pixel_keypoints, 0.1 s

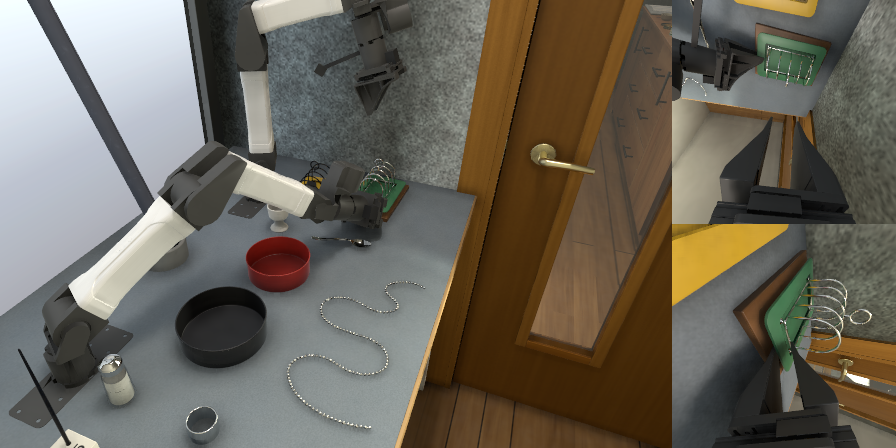R 71 -47 1169, 61 0 79, 21 -97 -16, 18. L 81 -269 1116, 31 86 41, 41 -51 76, 30. Camera 1427, 1 -83 -56

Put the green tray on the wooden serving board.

R497468499526481499530458499 L518249500537322498531330502
